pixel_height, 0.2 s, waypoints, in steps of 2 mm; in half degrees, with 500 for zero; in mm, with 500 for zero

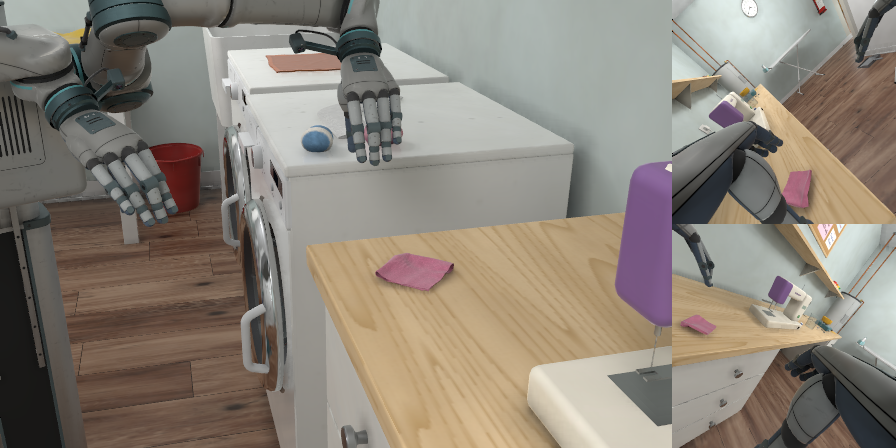R -242 338 874, 27 96 -4, 66 -21 -72, 93, tips 15 -10 122, 21 103 119, 4 104 123, -13 106 119, -28 102 98. L 30 307 1008, 4 99 -14, -14 14 98, 93, tips 15 10 122, 21 -104 119, 4 -105 123, -13 -106 119, -28 -101 99. Camera 1269, 0 38 92, 100 1 0

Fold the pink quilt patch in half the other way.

done
